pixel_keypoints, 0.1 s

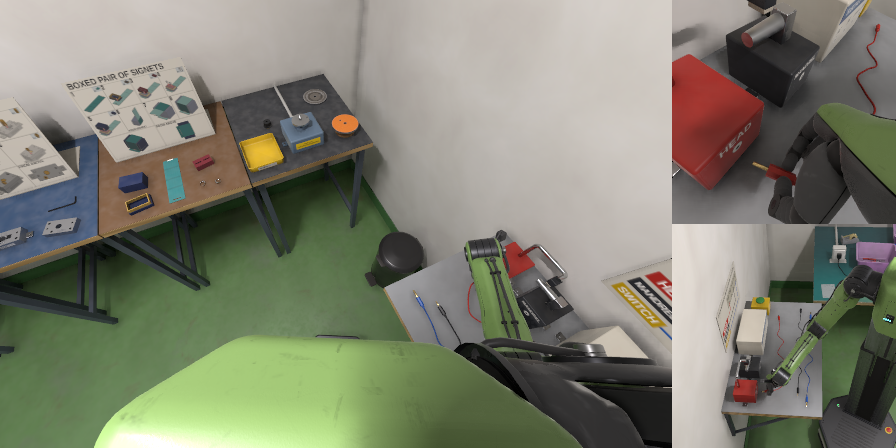R 448 172 805, 7 14 99, 58 80 -15, 1, tips 18 34 106, 19 56 108, 6 45 63, -10 43 56. Base. Camera 823, 0 -49 -87

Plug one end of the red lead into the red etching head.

R664586493638578493641582496t500507497i502491494m500500500r500500500
